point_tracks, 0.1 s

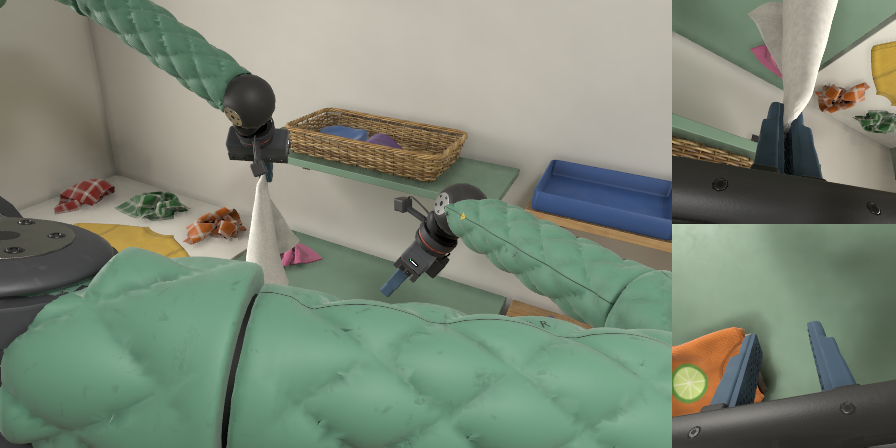R 108 111 934, -46 64 62, 50 -39 77, 40. L -143 -100 1010, 1 50 86, -100 -7 5, 3. Base. Camera 1558, 3 -89 -46
0: (429.3, 242.5, 0.860)
1: (385.8, 289.7, 0.910)
2: (398.9, 274.3, 0.957)
10: (256.0, 135.3, 0.906)
11: (259.3, 173.6, 1.010)
12: (270.5, 174.3, 1.009)
base: (0.000, 0.000, 0.000)

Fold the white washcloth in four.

0: (429.5, 242.5, 0.859)
1: (386.0, 289.7, 0.910)
2: (399.1, 274.3, 0.957)
10: (250.2, 138.0, 0.901)
11: (259.0, 173.6, 1.009)
12: (268.6, 174.6, 1.006)
